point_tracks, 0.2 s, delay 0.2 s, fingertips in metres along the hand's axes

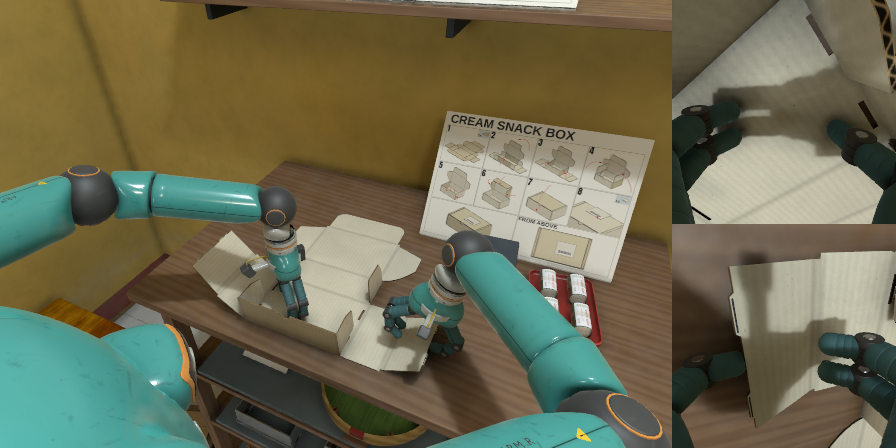R 142 212 793, -21 71 67, -88 -44 19, 49, tips 0 -35 129, 12 32 130, -12 32 130. L -96 159 904, 4 81 59, -40 -53 75, 66, tips 0 42 142, 12 -41 143, -12 -41 142. Base. Camera 676, -4 -80 -59
0: (437.8, 300.4, 0.713)
1: (430.9, 349.2, 0.787)
2: (396.0, 330.4, 0.800)
3 thumb: (0.000, -0.035, 0.129)
4 index: (0.012, 0.032, 0.130)
5 middle: (-0.012, 0.032, 0.130)
10: (282.4, 255.7, 0.833)
11: (282.2, 286.6, 0.936)
12: (295.6, 314.3, 0.871)
13 thumb: (0.000, 0.042, 0.142)
14 index: (0.012, -0.041, 0.143)
15 middle: (-0.012, -0.041, 0.142)
base: (0.000, 0.000, 0.000)

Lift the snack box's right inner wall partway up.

0: (434.3, 292.4, 0.710)
1: (426.2, 341.7, 0.784)
2: (393.5, 324.0, 0.796)
3 thumb: (0.000, -0.030, 0.129)
4 index: (0.012, 0.033, 0.131)
5 middle: (-0.012, 0.033, 0.131)
10: (283.3, 262.5, 0.843)
11: (282.5, 292.5, 0.945)
12: (295.9, 320.2, 0.881)
13 thumb: (0.000, 0.041, 0.142)
14 index: (0.012, -0.039, 0.144)
15 middle: (-0.012, -0.044, 0.144)
